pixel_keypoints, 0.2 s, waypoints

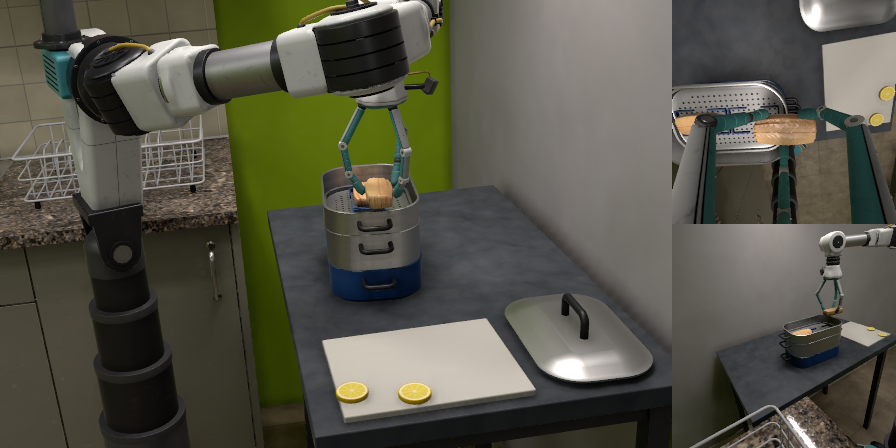R 85 -64 1436, 6 93 36, -51 34 -79, 57, tips 0 -33 199, 28 15 199, -34 20 199. Base. Camera 1527, -7 -93 -37

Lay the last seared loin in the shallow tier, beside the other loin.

R538342538548432534534448542t500506499i493499499m511493498 B500500500
